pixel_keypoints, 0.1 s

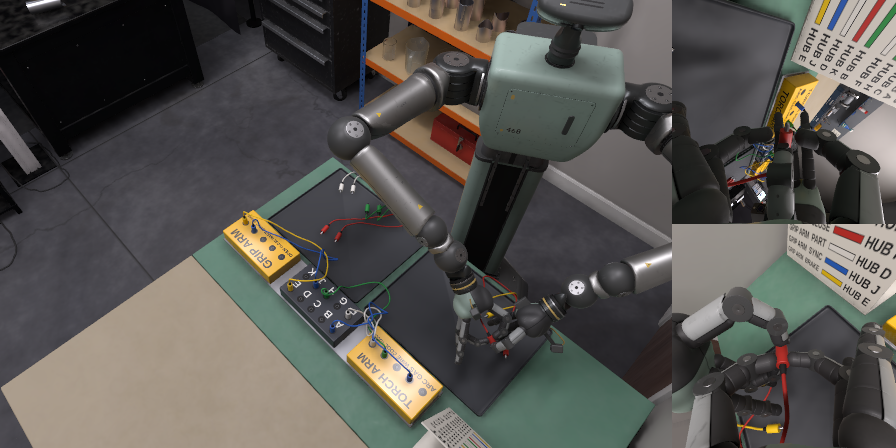R 369 280 1199, 45 88 14, -89 43 16, 8, tips 0 -15 129, 23 90 140, 0 10 131, -23 79 145. L 371 288 1201, -74 59 31, -32 9 -94, 23, tips 0 21 129, 23 -102 129, 0 -20 131, -23 -102 129. Base. Camera 1271, -1 -59 -81

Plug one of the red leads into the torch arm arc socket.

R632607501657669501649674500t500518488i500500500m500472478r500501500 L704636495661681492661671498t500500500i500500500m500499500r500500500 B500500500
